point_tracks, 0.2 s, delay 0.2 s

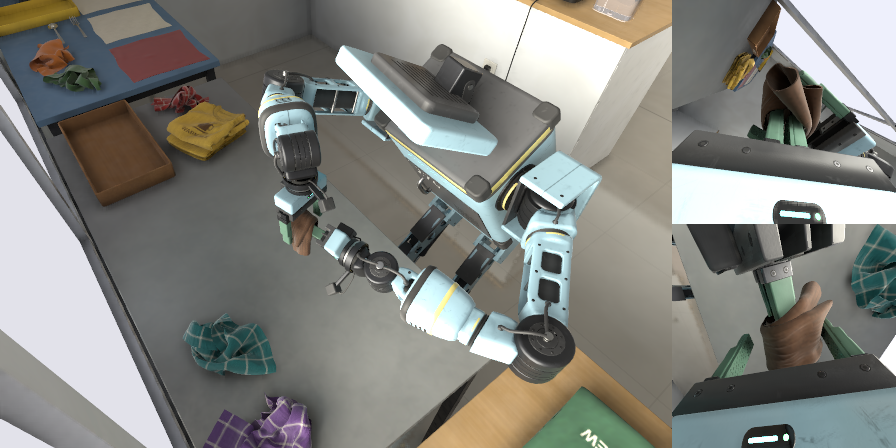R -73 0 975, -2 65 76, -61 60 -52, 92. L -72 2 967, -79 -46 40, -28 -31 -91, 4. Base. Camera 954, 0 -65 -76
0: (300.0, 184.2, 0.884)
1: (318.1, 208.2, 1.005)
2: (285.3, 238.5, 0.946)
10: (346.3, 250.2, 0.919)
11: (300.4, 222.0, 0.956)
12: (304.2, 225.4, 0.978)
base: (0.000, 0.000, 0.000)

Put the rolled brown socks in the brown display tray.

0: (299.6, 183.7, 0.885)
1: (317.4, 208.5, 1.004)
2: (286.4, 237.3, 0.949)
10: (346.4, 250.1, 0.919)
11: (300.4, 221.8, 0.956)
12: (304.3, 225.4, 0.978)
